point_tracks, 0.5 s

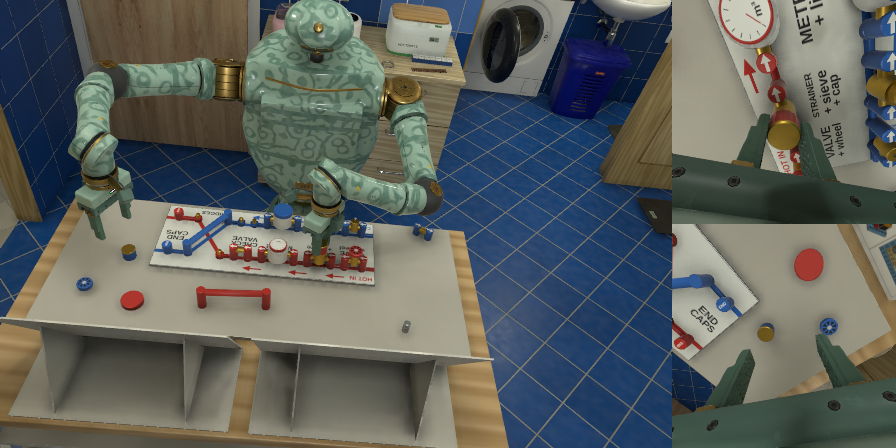R -494 -1 1201, -10 72 69, -44 59 -68, 69. L -37 53 1329, -10 73 68, 51 -55 66, 32. Base. Camera 1045, 11 -72 -68
0: (101.6, 180.5, 1.119)
1: (126.4, 210.9, 1.231)
2: (97.4, 234.4, 1.171)
10: (324.3, 208.0, 1.247)
11: (325.6, 238.5, 1.346)
12: (314.4, 250.6, 1.312)
base: (0.000, 0.000, 0.000)

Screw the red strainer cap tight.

0: (101.3, 180.8, 1.118)
1: (126.3, 211.2, 1.231)
2: (97.3, 234.7, 1.171)
10: (323.6, 208.4, 1.247)
11: (317.1, 235.0, 1.353)
12: (322.1, 254.8, 1.305)
